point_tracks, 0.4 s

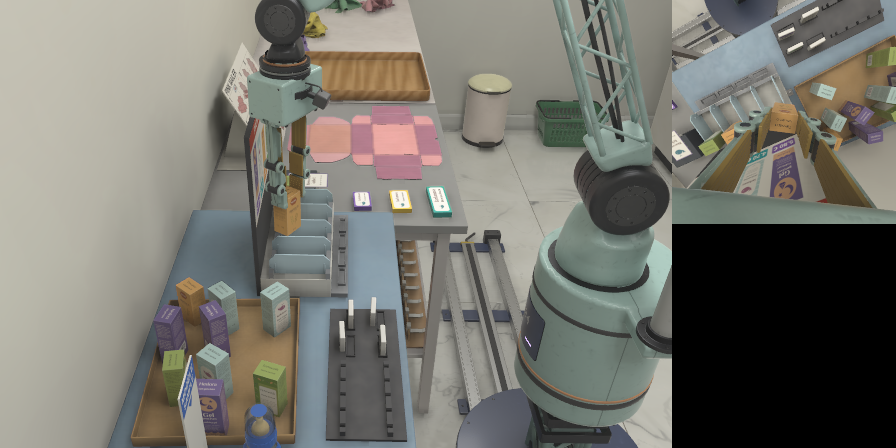R -93 -67 1274, -2 84 55, -56 45 -70, 44. Camera 914, 0 -83 -56
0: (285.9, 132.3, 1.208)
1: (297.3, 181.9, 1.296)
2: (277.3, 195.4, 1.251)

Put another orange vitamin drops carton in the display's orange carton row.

0: (299.8, 106.7, 1.301)
1: (304.5, 153.0, 1.393)
2: (298.1, 166.8, 1.344)
